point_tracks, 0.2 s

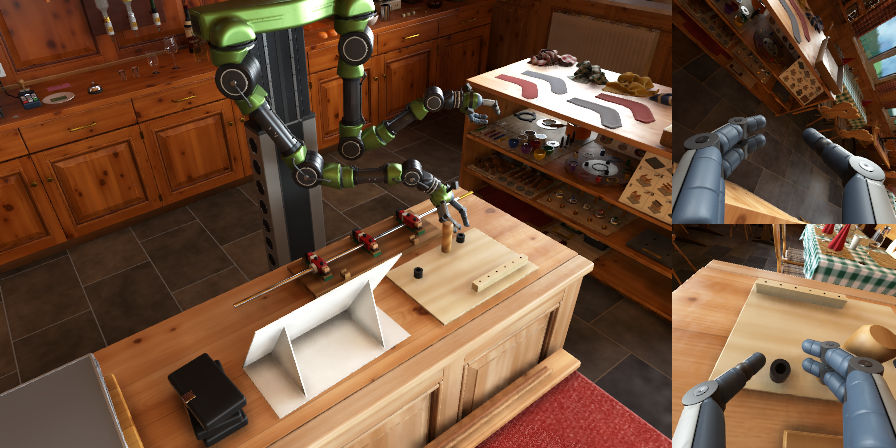R 411 2 1727, 49 84 -24, -73 24 -65, 39, tips 0 -29 145, 12 28 146, -12 27 146. L 568 -401 1929, 80 29 52, 59 -29 -75, 40, tips 0 29 146, 12 -28 146, -12 -28 146. Base. Camera 1967, -6 -81 -58
0: (440.0, 193.7, 1.756)
1: (464.6, 221.6, 1.746)
2: (454.3, 225.9, 1.708)
3: (0.000, -0.029, 0.145)
4: (0.012, 0.028, 0.146)
5: (-0.012, 0.027, 0.146)
10: (467.3, 100.8, 1.867)
11: (495.8, 110.6, 1.907)
12: (482.7, 117.9, 1.952)
13: (0.000, 0.029, 0.146)
14: (0.012, -0.028, 0.146)
15: (-0.012, -0.028, 0.146)
base: (0.000, 0.000, 0.000)

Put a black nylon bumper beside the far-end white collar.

0: (441.7, 196.4, 1.757)
1: (465.6, 224.8, 1.747)
2: (455.4, 228.8, 1.709)
3: (0.000, -0.028, 0.146)
10: (467.2, 100.8, 1.867)
11: (495.6, 110.6, 1.907)
12: (482.6, 117.8, 1.951)
13: (0.000, 0.029, 0.145)
15: (-0.012, -0.027, 0.147)
